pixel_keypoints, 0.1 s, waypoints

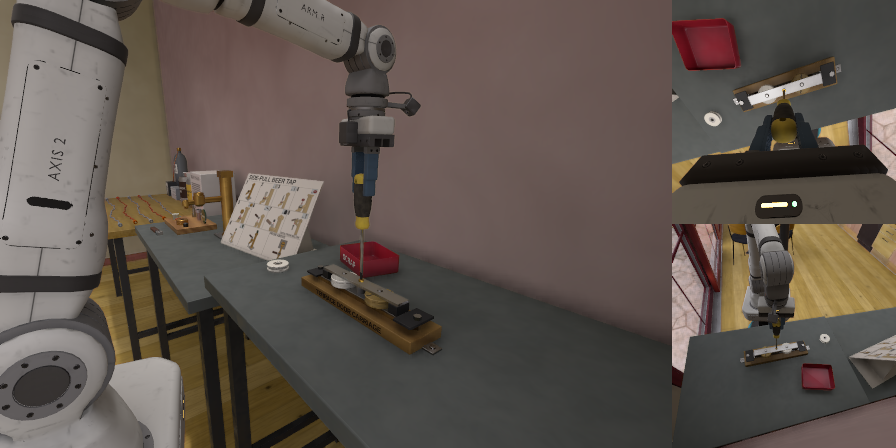R 50 -65 601, -2 97 24, 41 23 -88, 30. Camera 1170, 0 -97 -24

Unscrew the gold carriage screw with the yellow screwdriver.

R529338499522439495530444507
